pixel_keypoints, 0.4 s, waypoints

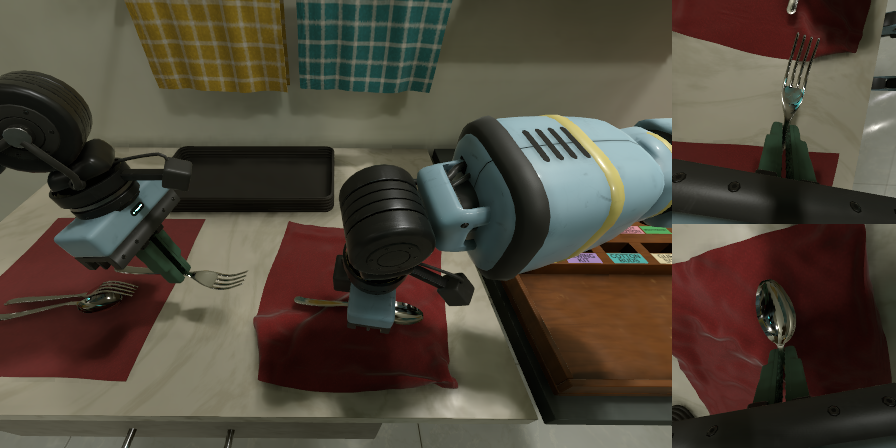R 46 117 412, 3 57 82, -15 81 -56, 5. L -213 61 384, 20 72 67, -14 70 -70, 6. Base. Head 0 45. Camera 1206, 0 -71 -71

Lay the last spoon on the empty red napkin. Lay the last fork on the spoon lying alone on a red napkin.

R537570518531614510530633517 L275464500336576506344558494 B500500500
